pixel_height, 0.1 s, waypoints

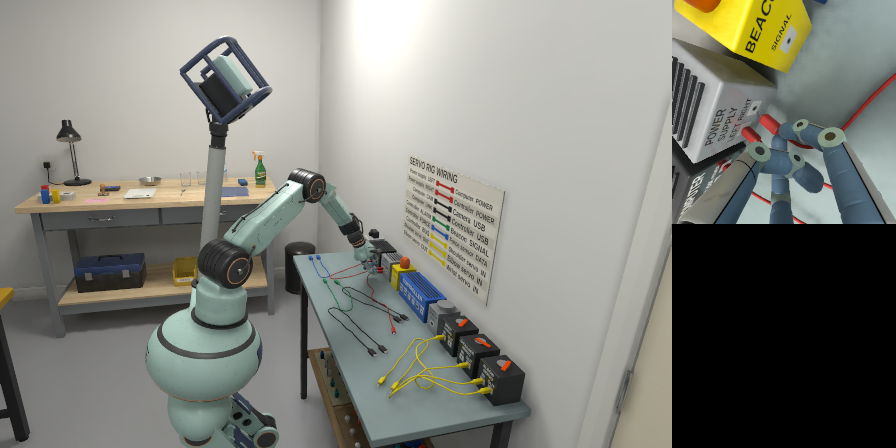R 187 752 1633, 48 87 13, -84 49 -22, 13, tips 0 28 101, 8 -2 142, -8 -2 142. Base. Camera 795, 1 32 95, 100 -3 0

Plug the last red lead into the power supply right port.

R377270041500501499502t500500500i484498491m516498491 B500500500
